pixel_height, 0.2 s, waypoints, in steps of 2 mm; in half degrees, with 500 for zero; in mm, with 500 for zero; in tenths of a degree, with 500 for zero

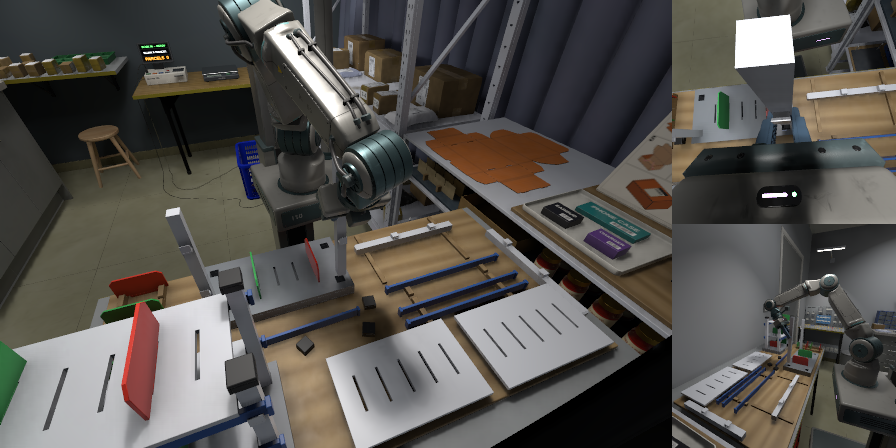R 5 361 477, -19 78 59, 95 0 31, 20. Base. Camera 1420, -1 63 78, 100 1 0

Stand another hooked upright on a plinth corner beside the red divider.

R340217523502498501480 B500500500
